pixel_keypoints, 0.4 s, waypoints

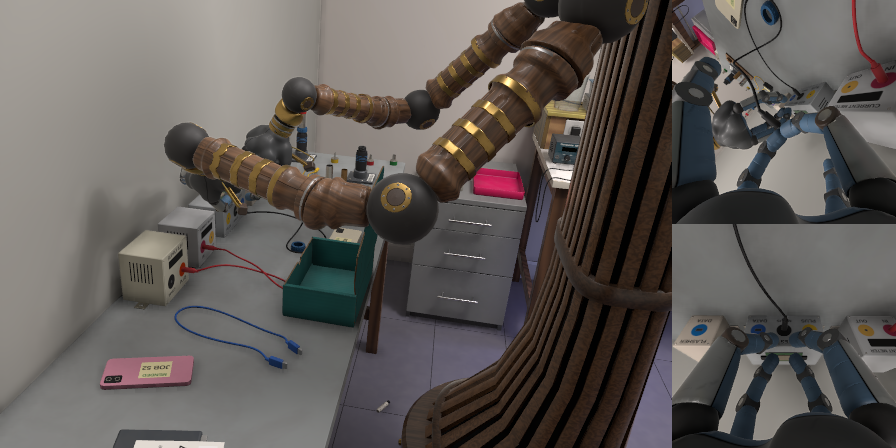R -227 -91 1507, -50 75 44, -73 -9 -67, 29, tips 0 -24 179, 24 0 179, 0 25 179, -24 0 179. L -231 -86 1335, 12 19 97, -16 97 -17, 0, tips 0 7 163, 116 0 177, 0 -8 163, -116 0 177. Base. Camera 1465, 5 -91 -42

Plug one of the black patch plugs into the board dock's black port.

R432418515416473513403470516i500500500m500500499r500500500 L381420500t500487488i500500499m500518485r500500500 B500500500
